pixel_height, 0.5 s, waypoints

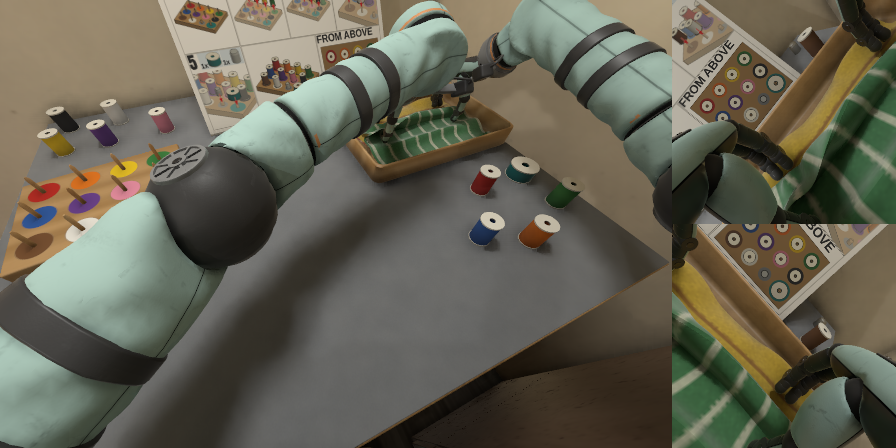R 229 286 516, -1 100 4, -40 -4 91, 44, tips 12 11 105, 18 68 105, 3 68 105. L 85 286 449, -3 100 8, 25 9 -96, 44, tips 13 -11 105, 18 -68 106, 3 -67 105. Base. Head 0 28. Camera 314, 0 80 60, 100 0 0

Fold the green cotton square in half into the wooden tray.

R445108027499500499487t500507500i500493500m500493500 L379128026501501499487t500493500i500508500m500508500 B500500500
